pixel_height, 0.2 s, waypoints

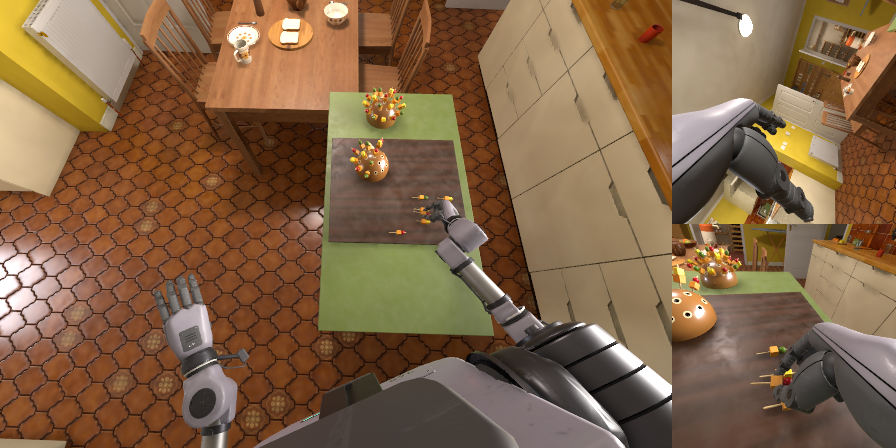R 334 776 299, -43 88 20, 56 8 83, 1, tips 12 34 124, 21 56 125, 5 45 63, -12 43 56, -28 40 51. L -355 580 -4, -63 61 49, -1 62 -78, 96, tips 15 12 123, 26 -105 124, 5 -106 125, -16 -106 122, -40 -102 103. Base. Camera 840, 0 95 31, 100 0 0

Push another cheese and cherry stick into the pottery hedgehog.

R431229053499521515499t507510497i499491497m500500500r500499500l500499501 L190299260500500500500m500500500 B500500500
